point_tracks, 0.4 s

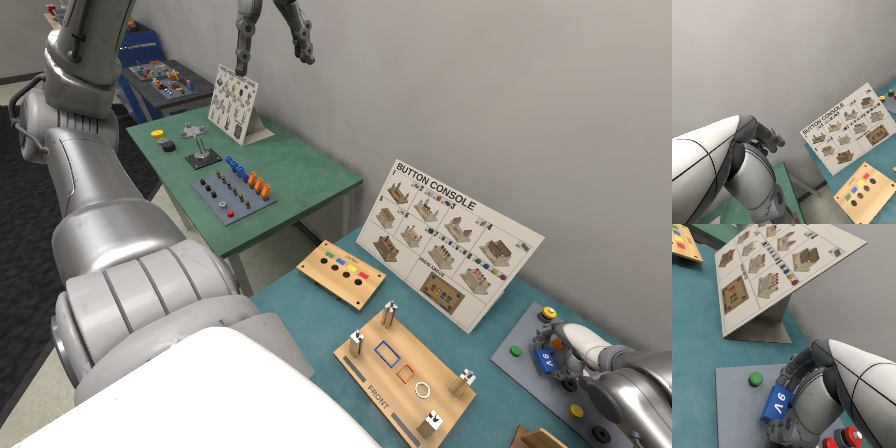R 475 300 633, 0 71 70, 5 -70 71, 43, tips 13 19 134, 26 77 135, 7 78 135, -11 44 64. L -98 -270 469, 0 72 70, -77 45 -46, 104, tips 9 10 133, 25 -112 135, 7 -113 135, -11 -113 131. Base. Head 50 44. Camera 1516, 0 -71 -70
0: (580.5, 333.7, 0.548)
1: (554.6, 372.1, 0.610)
2: (541.2, 343.0, 0.655)
3: (0.013, 0.019, 0.134)
4: (0.026, 0.077, 0.135)
5: (0.007, 0.078, 0.135)
6: (-0.011, 0.044, 0.064)
10: (262.6, -38.0, 0.386)
11: (241.4, 67.8, 0.441)
12: (306.0, 53.9, 0.498)
13: (0.009, 0.010, 0.133)
14: (0.025, -0.112, 0.135)
15: (0.007, -0.113, 0.135)
16: (-0.011, -0.113, 0.131)
base: (0.000, 0.000, 0.000)
head: (0.875, 0.773)

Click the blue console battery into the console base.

0: (561.0, 314.2, 0.505)
1: (536.0, 354.3, 0.571)
2: (522.2, 331.4, 0.606)
3: (0.015, 0.048, 0.127)
4: (0.024, 0.063, 0.132)
5: (0.006, 0.064, 0.131)
6: (-0.011, 0.045, 0.061)
10: (262.5, -37.9, 0.386)
11: (241.3, 67.8, 0.441)
12: (305.9, 53.9, 0.498)
